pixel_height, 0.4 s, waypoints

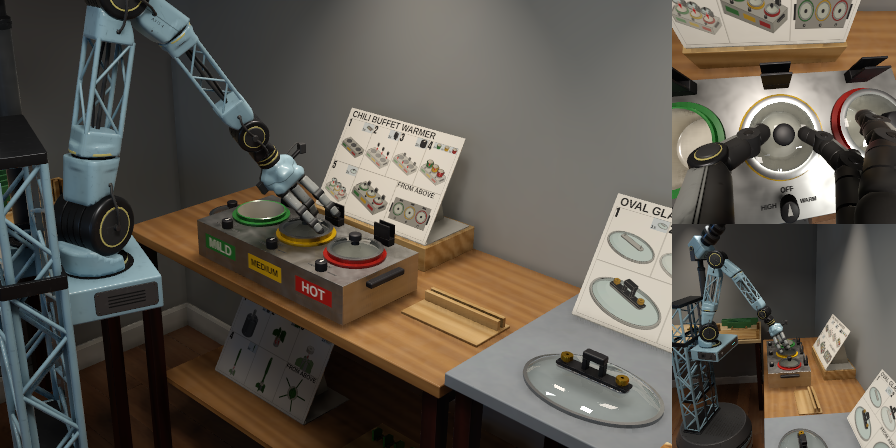R -79 885 2185, 46 84 28, 58 -5 -81, 37, tips 0 -31 175, 30 100 173, 0 29 178, -30 101 174. Base. Camera 1066, 0 39 92, 100 0 0

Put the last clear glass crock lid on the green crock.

R299195211499496500509t500495500i500524485m500504500r500523484 B500500500
